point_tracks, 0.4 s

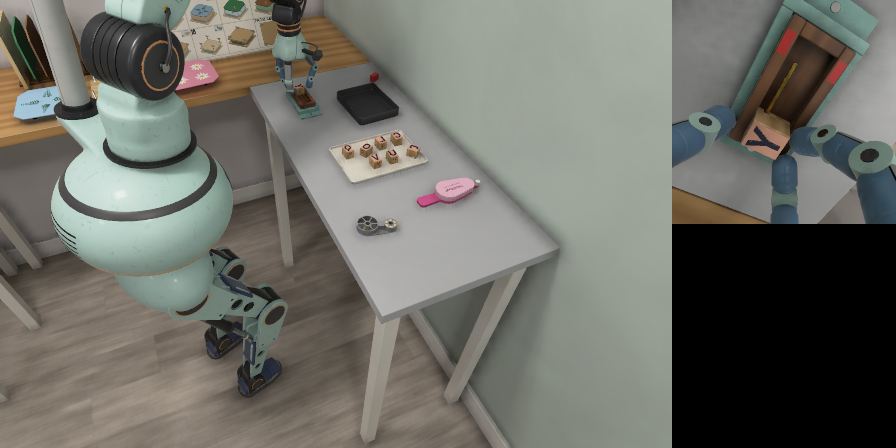R -117 -377 1215, 0 68 73, -92 28 -27, 31, tips 0 -44 147, 11 7 147, -12 7 147. Base. Camera 1469, 1 -69 -73
0: (289.1, 42.3, 1.127)
1: (301.1, 83.5, 1.222)
2: (283.3, 87.2, 1.208)
3: (0.000, -0.044, 0.147)
4: (0.011, 0.007, 0.147)
5: (-0.012, 0.007, 0.147)
base: (0.000, 0.000, 0.000)

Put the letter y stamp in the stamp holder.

0: (289.8, 37.1, 1.115)
1: (301.8, 79.2, 1.209)
2: (283.9, 82.7, 1.196)
4: (0.014, 0.006, 0.147)
5: (-0.012, 0.005, 0.147)
